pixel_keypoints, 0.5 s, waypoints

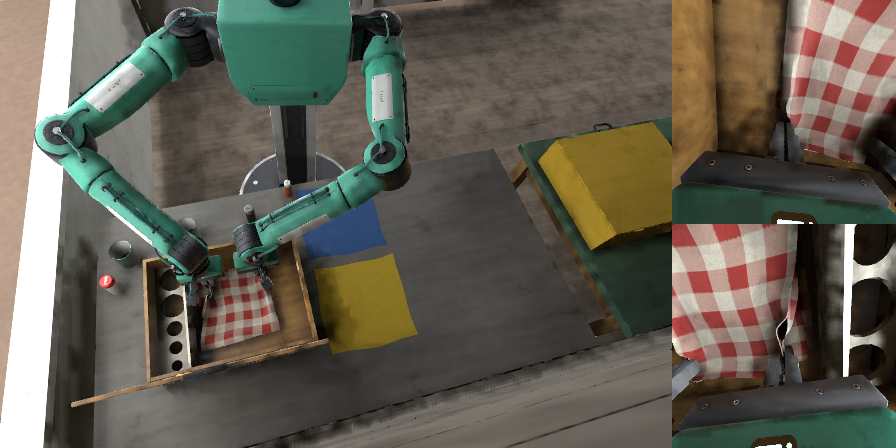R -355 163 1080, -6 45 89, -97 20 -16, 4. L -215 137 1104, -5 45 89, -97 20 -16, 2. Base. Camera 1092, 6 -46 -89

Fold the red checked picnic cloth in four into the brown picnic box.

R363563500381583501365587498 L419546499417573498432567501 B500500500
